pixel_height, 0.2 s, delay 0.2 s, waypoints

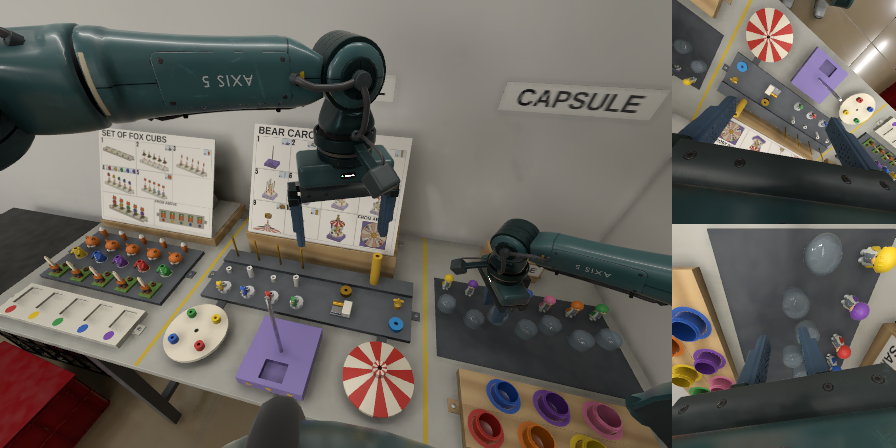R 347 540 351, 17 99 -1, 1 1 100, 35. L 9 268 303, 0 100 0, -98 0 -17, 110. Base. Head -10 40. Camera 629, 0 64 77, 100 0 0

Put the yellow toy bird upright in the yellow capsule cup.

R477290089501495496500 L342231360500500500500 B499500500 E499500
